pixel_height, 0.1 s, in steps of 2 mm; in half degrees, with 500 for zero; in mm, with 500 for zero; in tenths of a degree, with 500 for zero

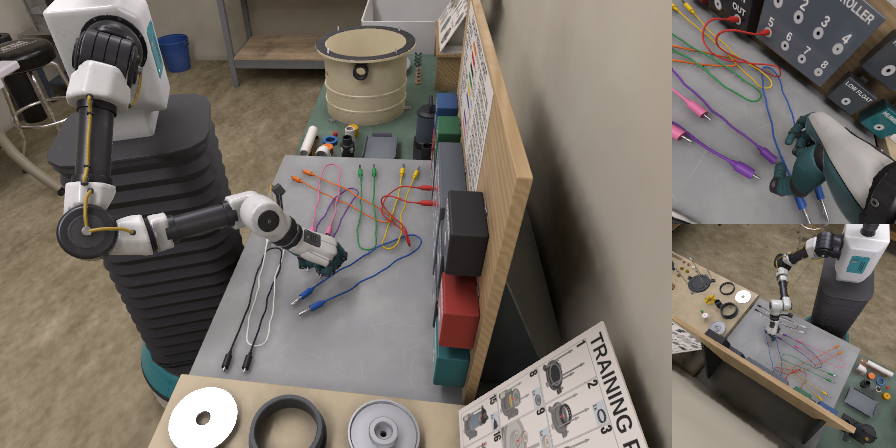R -69 763 758, 0 99 14, 100 0 -1, 18, tips 17 23 106, 17 69 108, 7 43 74, -10 40 66, -22 39 60. Base. Camera 1583, -3 64 77, 100 5 0

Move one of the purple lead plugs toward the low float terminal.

R322267405501500501501t500499500i500499500m500500500r500500500l500500500 B500500500
